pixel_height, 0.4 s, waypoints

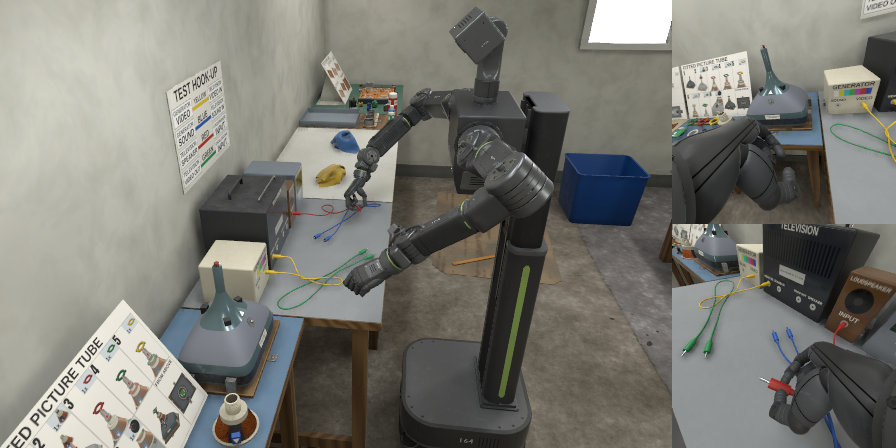R 71 843 1637, 29 86 -42, -95 20 -25, 2, tips 15 28 90, 16 47 91, 5 38 53, -9 35 47, -18 34 43. L 48 748 1040, -17 88 43, 93 0 37, 8, tips 15 -25 91, 15 -54 92, 5 -36 62, -9 -34 55, -18 -32 50. Base. Camera 911, -1 48 88, 100 1 0

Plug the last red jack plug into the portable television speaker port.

R341208088498564484498t501506498i501494497m500500500r500500500l500500500 L358285163t500500500i500500500m500500500r500500500l500500500 B500500500
